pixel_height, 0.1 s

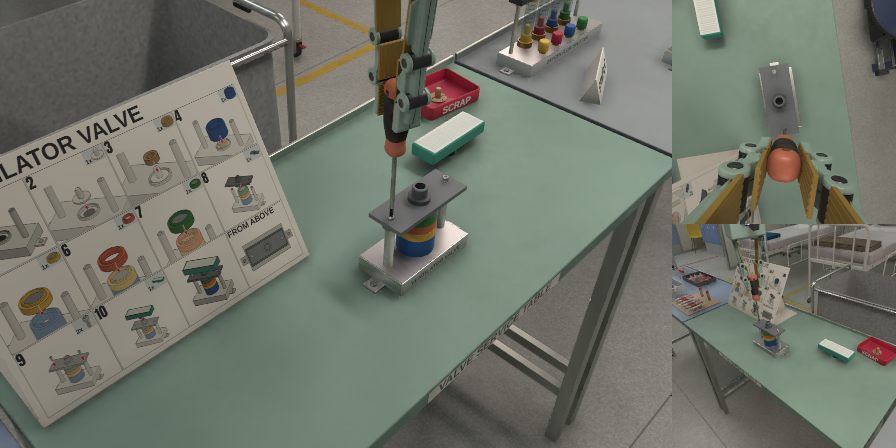R 72 447 732, 0 100 0, 46 0 -89, 31. Camera 736, 0 66 75, 100 0 0

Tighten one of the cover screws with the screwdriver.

R397098293500470500469
